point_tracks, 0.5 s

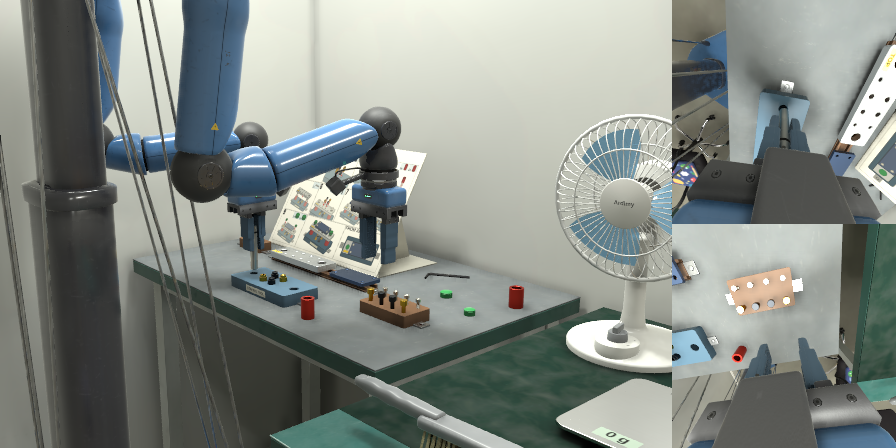R 75 53 1400, 0 97 22, 64 17 -75, 41. L -177 43 1679, 1 97 23, 76 -15 63, 15. Base. Camera 511, 0 -97 -23
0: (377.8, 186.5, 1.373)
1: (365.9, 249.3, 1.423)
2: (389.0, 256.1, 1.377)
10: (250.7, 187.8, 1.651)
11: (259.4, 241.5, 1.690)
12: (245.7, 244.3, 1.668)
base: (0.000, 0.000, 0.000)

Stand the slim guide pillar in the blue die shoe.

0: (377.8, 186.5, 1.373)
1: (365.9, 249.3, 1.423)
2: (388.9, 256.1, 1.377)
10: (250.5, 193.3, 1.653)
11: (256.2, 247.5, 1.687)
12: (248.4, 249.1, 1.674)
